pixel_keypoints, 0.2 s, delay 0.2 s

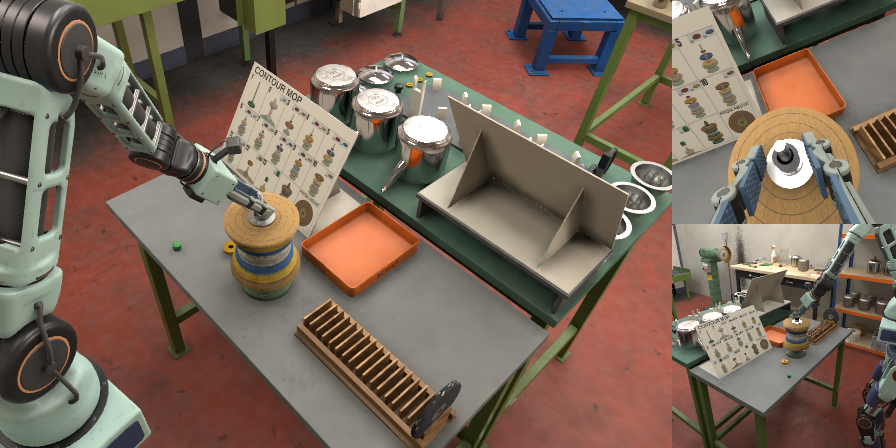R -160 -45 1137, 50 30 81, 55 61 -57, 44. Base. Camera 1046, 4 -70 -71

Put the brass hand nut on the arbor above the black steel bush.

R376430488 B500500500
